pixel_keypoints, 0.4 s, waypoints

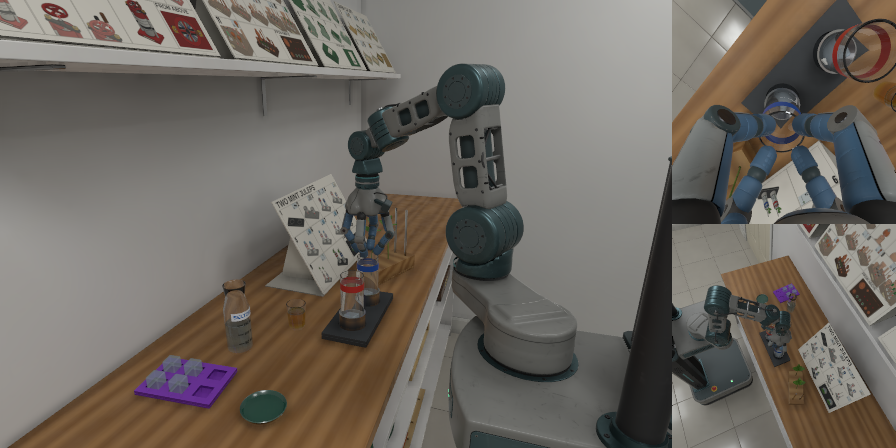R 80 60 1093, 2 95 30, -93 -9 35, 30, tips 0 -25 157, 25 0 158, 0 24 157, -25 0 157. Base. Camera 564, -2 -95 -31

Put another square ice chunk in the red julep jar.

R488448412499524414480521415t500501500i500500500m500500500r500500500
